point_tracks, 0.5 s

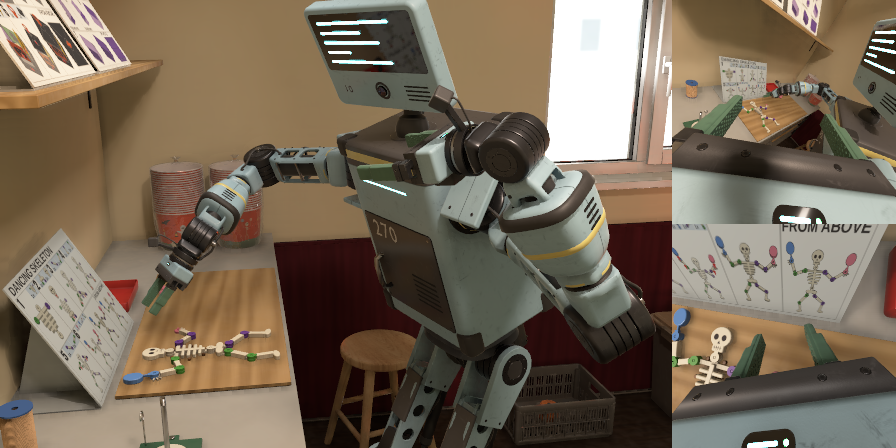R -452 199 1653, -55 83 -11, -50 -22 83, 56. L 82 -102 1010, -70 -2 72, 64 -46 61, 110. Base. Camera 1528, -2 -96 -27
0: (178.5, 263.3, 1.666)
1: (154.6, 309.4, 1.621)
2: (146.1, 299.3, 1.684)
10: (456.1, 150.4, 0.924)
11: (414.6, 138.0, 1.050)
12: (363.0, 172.7, 0.971)
base: (0.000, 0.000, 0.000)

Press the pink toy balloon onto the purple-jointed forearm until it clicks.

0: (178.4, 251.2, 1.762)
1: (163.6, 296.2, 1.709)
2: (148.1, 288.9, 1.761)
10: (456.1, 150.4, 0.924)
11: (414.5, 138.1, 1.050)
12: (362.9, 172.9, 0.970)
